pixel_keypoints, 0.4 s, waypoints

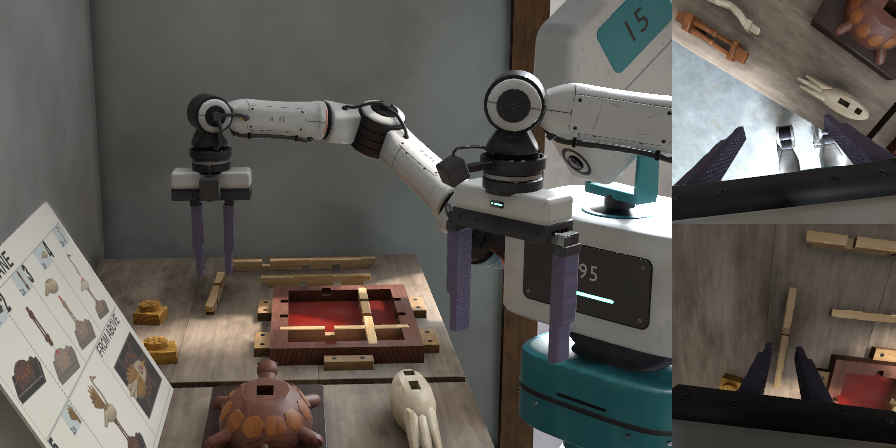R -204 71 1827, 1 97 23, 100 -1 1, 36. L 190 122 1201, 1 97 24, -67 -17 72, 128. Base. Camera 1342, -1 -97 -24

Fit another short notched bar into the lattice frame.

R377496505362598506395598505 L672506500 B500500500
